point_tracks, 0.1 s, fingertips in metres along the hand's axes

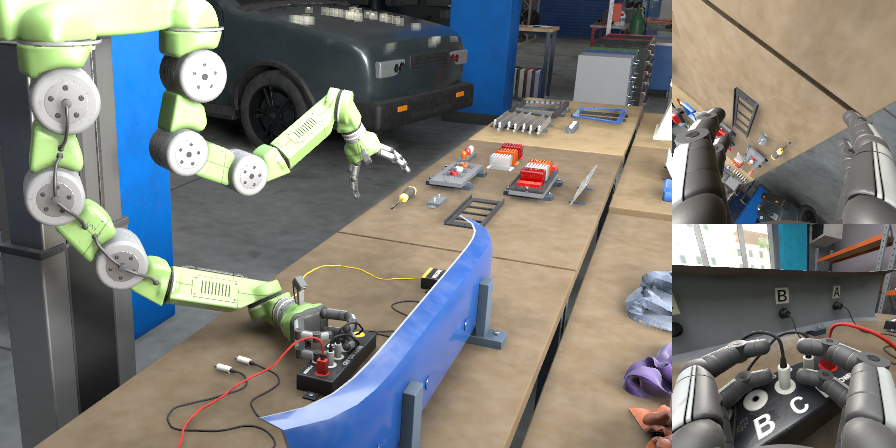R 10 215 1420, 62 24 -75, -79 20 -58, 25, tips 18 -21 130, 18 20 130, -18 21 131, -18 -21 130. L 117 -121 2096, 44 69 58, -88 45 14, 126, tips 18 74 147, 18 -74 147, -18 -74 147, -18 74 147. Base. Camera 705, 2 -95 -31
0: (301.3, 320.1, 1.510)
1: (350.1, 338.5, 1.433)
2: (330.5, 345.8, 1.407)
3 thumb: (0.018, -0.021, 0.130)
4 index: (0.018, 0.020, 0.130)
5 middle: (-0.018, 0.021, 0.131)
6 ring: (-0.018, -0.021, 0.130)
10: (359.9, 143.8, 2.026)
11: (354.5, 189.8, 2.106)
12: (403.5, 164.9, 2.085)
13 thumb: (0.018, 0.074, 0.147)
14 index: (0.018, -0.074, 0.147)
15 middle: (-0.018, -0.074, 0.147)
16 ring: (-0.018, 0.074, 0.147)
base: (0.000, 0.000, 0.000)

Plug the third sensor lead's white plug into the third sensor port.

0: (301.3, 320.0, 1.510)
1: (349.7, 338.4, 1.433)
2: (330.8, 345.5, 1.408)
3 thumb: (0.018, -0.020, 0.130)
5 middle: (-0.018, 0.020, 0.131)
6 ring: (-0.018, -0.022, 0.131)
10: (359.8, 143.8, 2.026)
11: (354.4, 189.8, 2.106)
12: (403.3, 164.8, 2.086)
